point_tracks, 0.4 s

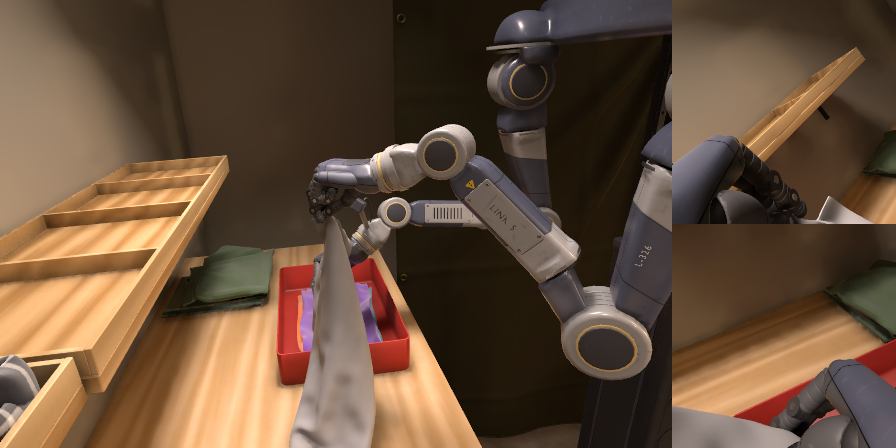R -30 152 853, -25 88 -40, -85 0 53, 0, tips 14 41 124, 24 47 125, 6 48 126, -10 43 56, -22 41 51. L -22 -16 693, -42 73 53, 79 59 -19, 0, tips 14 -44 124, 25 -51 126, 6 -45 123, -11 -43 56, -22 -42 51. Base. Camera 596, -6 -93 -35
0: (334.9, 244.4, 0.902)
1: (324.6, 297.2, 0.848)
2: (316.6, 296.4, 0.858)
3: (0.014, 0.041, 0.124)
4: (0.024, 0.047, 0.125)
5: (0.006, 0.048, 0.126)
6: (-0.010, 0.043, 0.056)
7: (-0.022, 0.041, 0.051)
10: (353.5, 154.4, 0.629)
11: (326.4, 216.8, 0.691)
12: (317.1, 209.8, 0.695)
13: (0.014, -0.044, 0.124)
14: (0.025, -0.051, 0.126)
15: (0.006, -0.045, 0.123)
16: (-0.011, -0.043, 0.056)
17: (-0.022, -0.042, 0.051)
base: (0.000, 0.000, 0.000)

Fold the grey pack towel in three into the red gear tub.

0: (329.4, 230.4, 0.891)
1: (323.3, 285.2, 0.848)
2: (314.6, 284.4, 0.856)
3: (0.022, 0.083, 0.098)
4: (0.016, 0.026, 0.113)
5: (0.003, 0.026, 0.110)
6: (-0.010, 0.044, 0.056)
7: (-0.021, 0.041, 0.051)
10: (355.1, 152.2, 0.604)
11: (327.1, 218.6, 0.662)
12: (316.9, 211.7, 0.666)
13: (0.021, -0.085, 0.098)
14: (0.016, -0.027, 0.114)
15: (0.004, -0.029, 0.112)
